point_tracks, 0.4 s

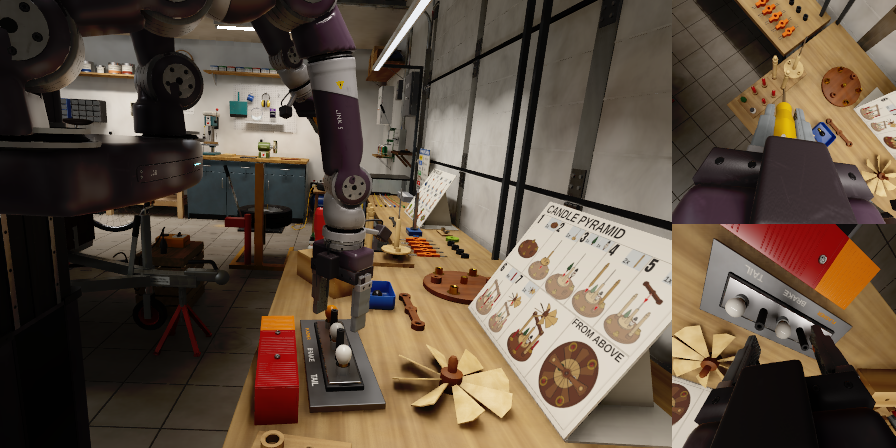R 4 152 686, -6 96 26, -75 -21 63, 74. L -19 -233 1063, 43 70 57, 65 19 -73, 27. Base. Camera 386, 5 -97 -22
0: (342.0, 245.4, 0.655)
1: (359.3, 322.6, 0.656)
2: (317.5, 303.1, 0.715)
10: (306.3, 94.7, 0.995)
11: (333.6, 135.0, 1.046)
12: (322.3, 134.4, 1.080)
base: (0.000, 0.000, 0.000)

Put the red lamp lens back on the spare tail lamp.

0: (346.9, 241.0, 0.619)
1: (368.2, 311.6, 0.663)
2: (310.5, 292.2, 0.691)
10: (306.4, 94.5, 0.994)
11: (330.4, 134.6, 1.055)
12: (325.5, 134.4, 1.070)
